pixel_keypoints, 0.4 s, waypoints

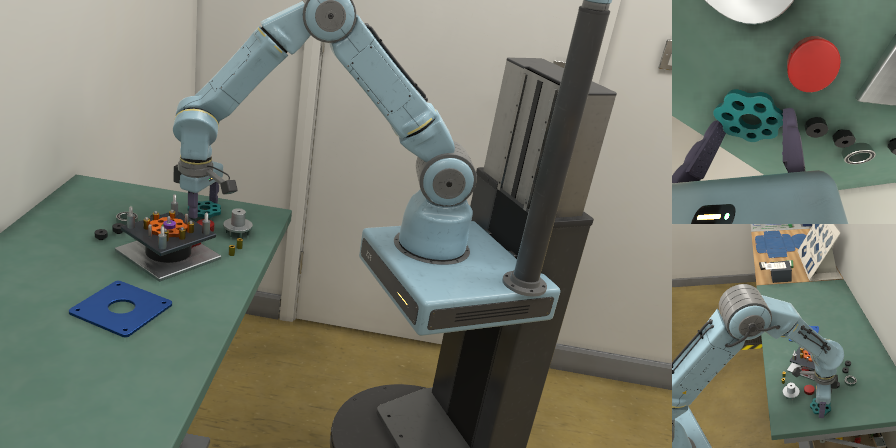R -292 -27 1530, -11 89 44, -38 37 -85, 69. Base. Camera 692, 11 -89 -44

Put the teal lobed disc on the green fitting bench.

R360400500371469502346494499 B500500500
